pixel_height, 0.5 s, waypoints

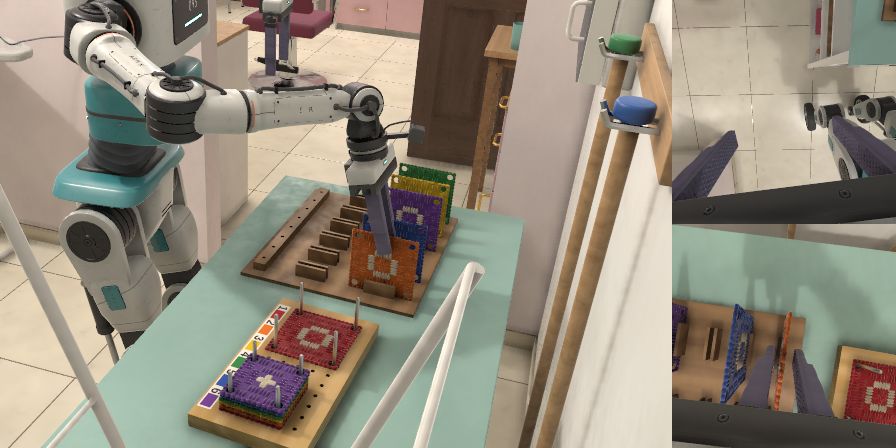R 127 658 1145, 25 97 -9, -33 0 -94, 24. L -118 553 1850, 0 100 0, -17 0 -99, 128. Base. Camera 775, 3 48 88, 100 -6 0

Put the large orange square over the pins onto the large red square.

R386236129500500500476 B500500500
